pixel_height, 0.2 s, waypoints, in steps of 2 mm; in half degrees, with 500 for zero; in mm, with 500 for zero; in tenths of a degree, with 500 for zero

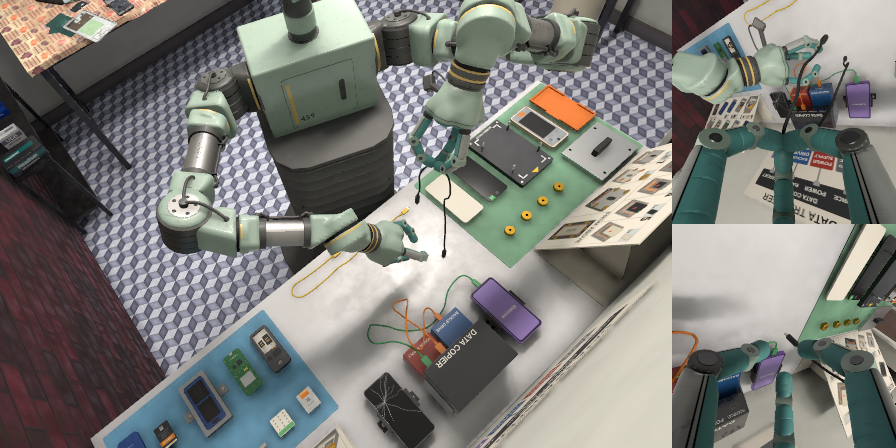R 56 938 436, 59 79 18, 72 -62 32, 32, tips 0 -24 146, 21 12 146, -21 12 147. L 91 670 469, -29 87 -41, 55 50 66, 0, tips 0 6 133, 7 -5 134, -7 -5 134. Base. Camera 1873, -11 87 48, 99 12 0

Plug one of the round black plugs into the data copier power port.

R421253462497478501499t500500500i500500500m500500499 L434166601t500489491i485509487m515509487
